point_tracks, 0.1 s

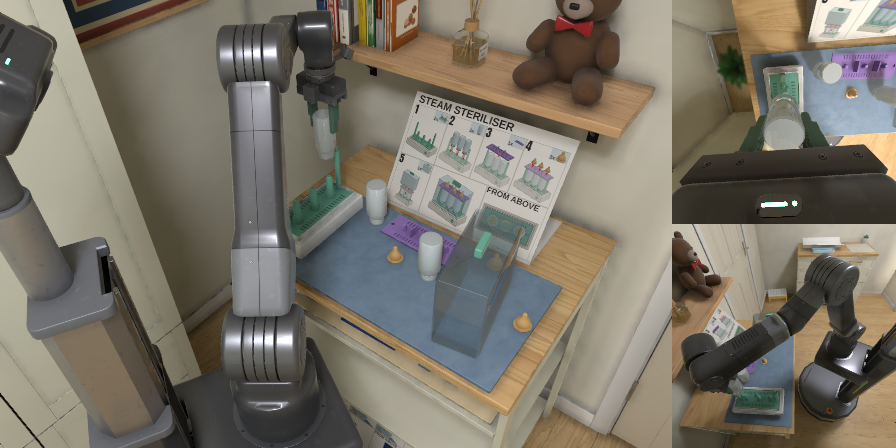R -28 -235 1292, 5 76 65, 78 38 -50, 48. Base. Camera 1698, -6 -76 -65
0: (319.5, 75.5, 1.214)
1: (312.2, 119.0, 1.309)
2: (334.5, 127.3, 1.275)
base: (0.000, 0.000, 0.000)

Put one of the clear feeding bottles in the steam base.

0: (320.6, 83.2, 1.226)
1: (314.8, 126.6, 1.319)
2: (333.8, 133.7, 1.289)
